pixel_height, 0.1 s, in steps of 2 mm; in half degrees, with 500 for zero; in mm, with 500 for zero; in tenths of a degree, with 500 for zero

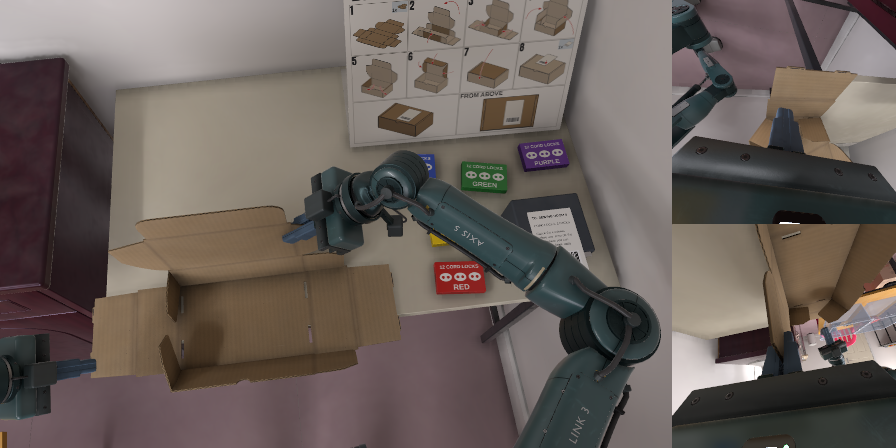R -75 754 299, -71 70 -7, 11 1 -99, 2. L -400 856 118, 48 84 25, -10 -23 97, 0. Base. Camera 1709, -1 92 38, 100 1 0

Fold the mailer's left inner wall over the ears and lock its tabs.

R291234475499500500498 L060373412504502491500
